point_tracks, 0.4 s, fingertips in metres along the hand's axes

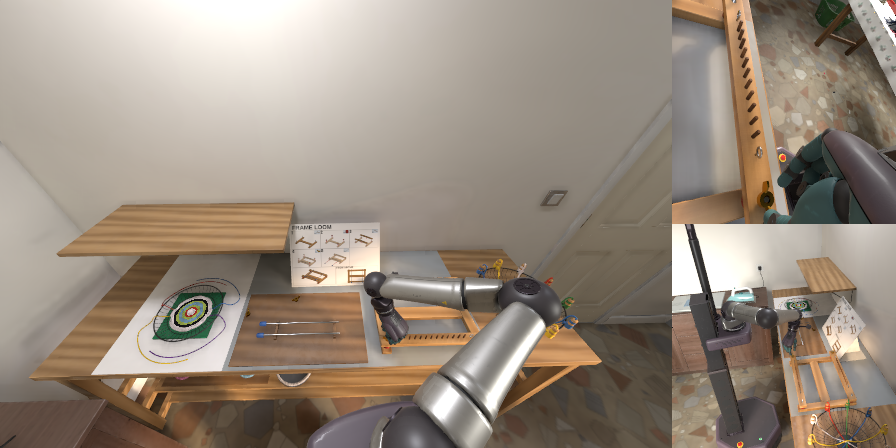R 190 382 786, -14 72 68, 77 51 -38, 13, tips 15 27 124, 15 67 125, 6 43 74, -10 40 66, -21 39 59. Base. Camera 888, 0 -80 -60
0: (400.6, 317.2, 0.704)
1: (385.0, 328.6, 0.792)
2: (393.1, 335.2, 0.780)
3 thumb: (0.015, 0.027, 0.124)
4 index: (0.015, 0.067, 0.125)
5 middle: (0.006, 0.043, 0.074)
6 ring: (-0.010, 0.040, 0.066)
7 little: (-0.021, 0.039, 0.059)
base: (0.000, 0.000, 0.000)

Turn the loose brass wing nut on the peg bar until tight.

0: (399.7, 310.5, 0.725)
1: (385.4, 333.3, 0.781)
2: (392.7, 330.2, 0.796)
3 thumb: (0.016, 0.027, 0.125)
4 index: (0.015, 0.067, 0.126)
6 ring: (-0.010, 0.040, 0.065)
7 little: (-0.021, 0.039, 0.060)
